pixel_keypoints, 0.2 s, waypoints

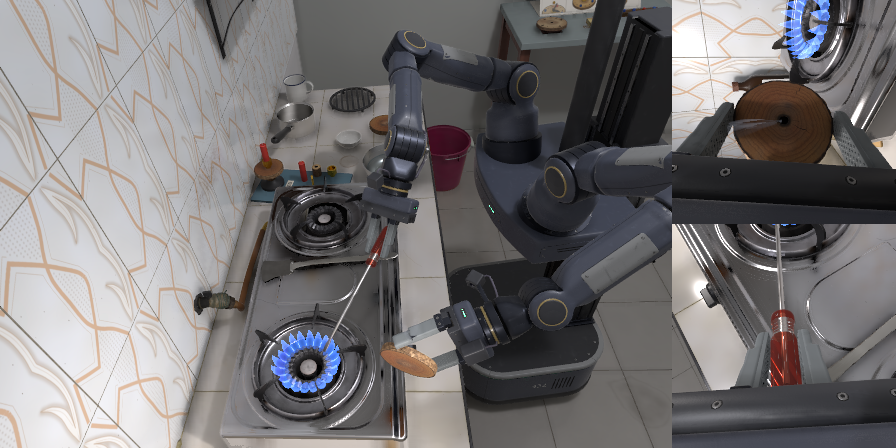R 87 53 1002, -24 96 17, -85 -29 44, 25. L 126 216 781, -88 42 21, 45 63 63, 92. Base. Camera 932, -11 -72 -69

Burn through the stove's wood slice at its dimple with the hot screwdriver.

R555454500544538505536533494 L644653500585714496563671504 B500500500
